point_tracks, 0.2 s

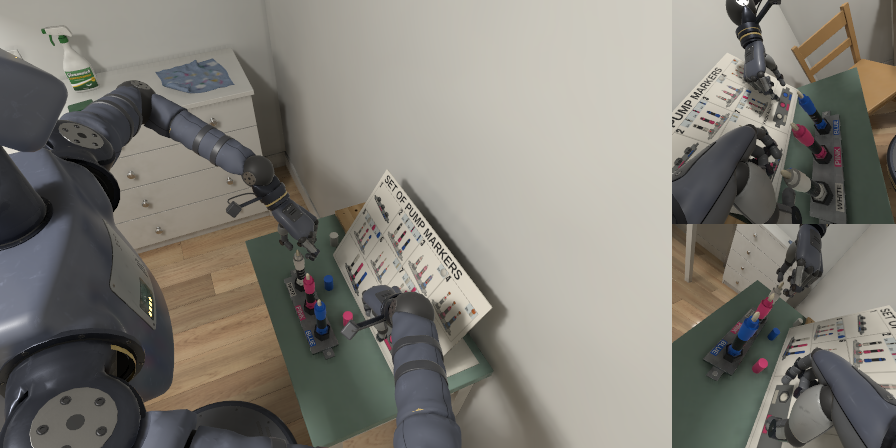R 82 213 903, 2 69 73, -31 -69 66, 30, tips 15 16 124, 15 78 125, 6 44 74, -10 40 66, -22 40 60. L -87 73 1015, 6 72 69, -81 -37 46, 25, tips 16 -19 107, 16 -74 107, 6 -43 70, -10 -40 60, -22 -40 54. Camera 929, -3 -68 -73
0: (376.2, 290.9, 0.815)
1: (377.8, 332.9, 0.886)
2: (369.2, 313.3, 0.919)
3: (0.015, 0.016, 0.124)
4: (0.015, 0.078, 0.125)
5: (0.006, 0.044, 0.074)
6: (-0.010, 0.040, 0.066)
7: (-0.022, 0.040, 0.060)
10: (292.5, 216.8, 0.932)
11: (291.8, 249.6, 1.025)
12: (306.2, 257.2, 1.005)
13: (0.016, -0.019, 0.107)
14: (0.016, -0.074, 0.107)
15: (0.006, -0.043, 0.070)
16: (-0.010, -0.040, 0.060)
17: (-0.022, -0.040, 0.054)

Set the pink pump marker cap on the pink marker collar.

0: (360.7, 284.4, 0.858)
1: (363.9, 323.7, 0.931)
2: (355.8, 307.0, 0.961)
3: (0.015, 0.019, 0.124)
4: (0.015, 0.075, 0.126)
6: (-0.010, 0.040, 0.065)
7: (-0.021, 0.039, 0.059)
10: (290.4, 210.2, 0.921)
11: (289.2, 243.7, 1.015)
12: (304.9, 251.6, 0.994)
13: (0.015, -0.017, 0.107)
14: (0.016, -0.077, 0.107)
15: (0.006, -0.043, 0.073)
16: (-0.010, -0.040, 0.062)
17: (-0.021, -0.039, 0.058)
